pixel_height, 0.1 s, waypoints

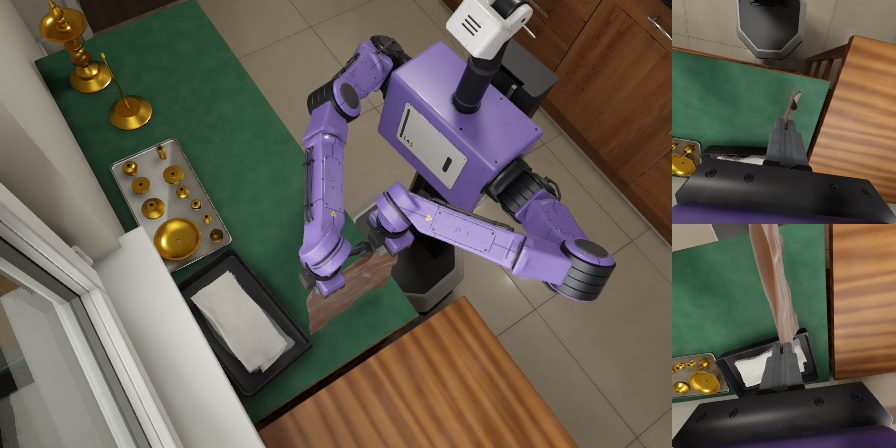R 38 1086 341, 0 100 0, 55 0 -84, 2. L 177 1086 432, 0 100 0, 55 0 -84, 2. Base. Camera 1335, 6 91 41, 100 -7 0

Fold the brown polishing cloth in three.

R312278225500501500498 L374241225501500501498 B500500500
